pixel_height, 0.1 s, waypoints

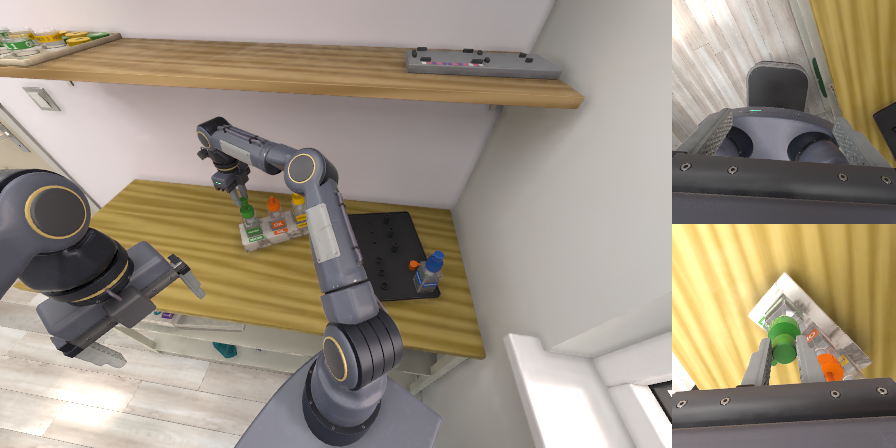R -307 532 598, 0 100 0, 33 0 94, 26. L -257 360 137, 0 100 0, 59 0 81, 110. Base. Head -54 47. Camera 729, 0 74 68, 100 0 0

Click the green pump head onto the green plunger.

R240199194500501500490 L159320369 B500500500 E501500
